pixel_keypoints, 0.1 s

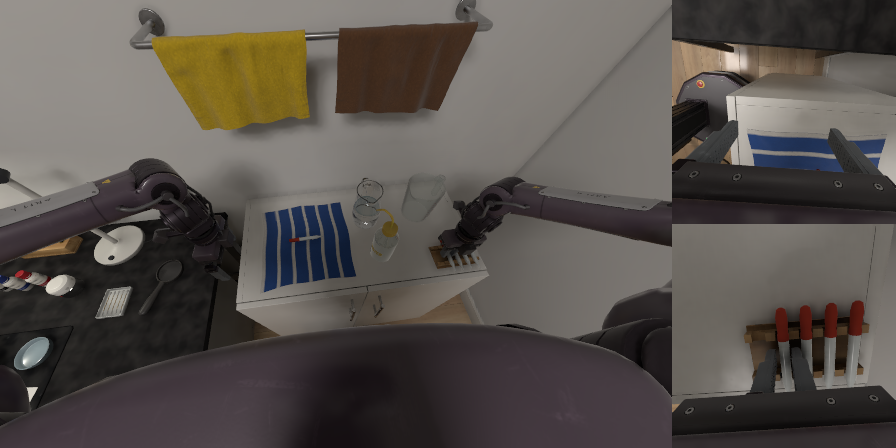R 366 94 732, 0 54 84, 99 -12 8, 18. L -300 90 622, 0 54 84, -11 -84 54, 110. Base. Camera 1045, 0 -54 -84

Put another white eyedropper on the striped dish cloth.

R628514500606542500615540499 B500500500
